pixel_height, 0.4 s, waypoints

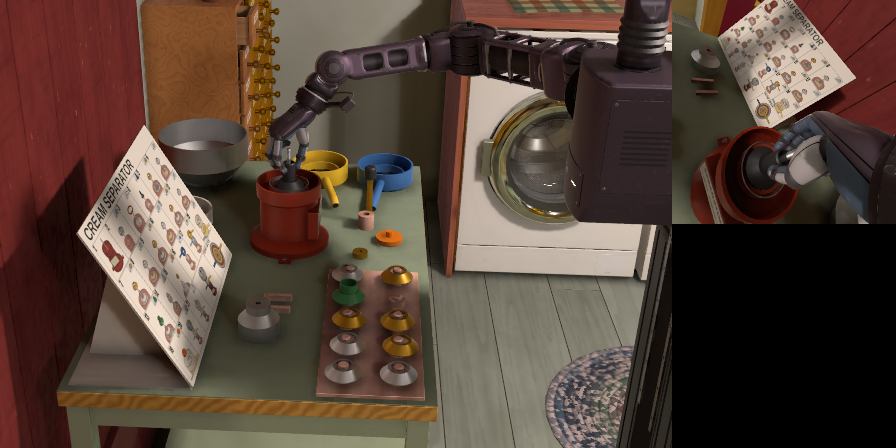R -78 737 1689, 0 100 0, -89 0 -46, 18, tips 13 23 104, 20 53 105, 5 54 105, -9 36 47, -18 35 43. Base. Camera 892, 1 45 89, 100 -2 0

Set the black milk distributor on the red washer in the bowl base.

R288165154500500500486t500502499i500498500m500499499r500500500l500500500 B500500500
